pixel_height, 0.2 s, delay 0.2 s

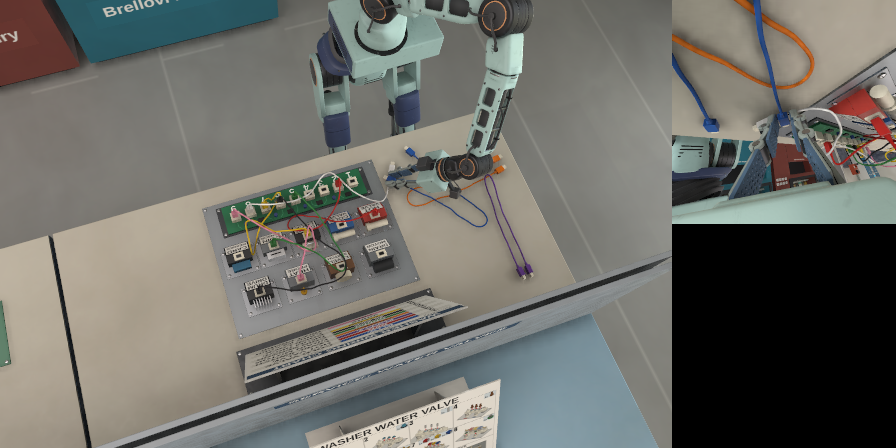R 217 1525 741, -60 77 22, -34 0 -94, 21. Base. Camera 1550, 3 93 37, 100 -3 0

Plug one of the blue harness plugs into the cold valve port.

R392177026 B500500500
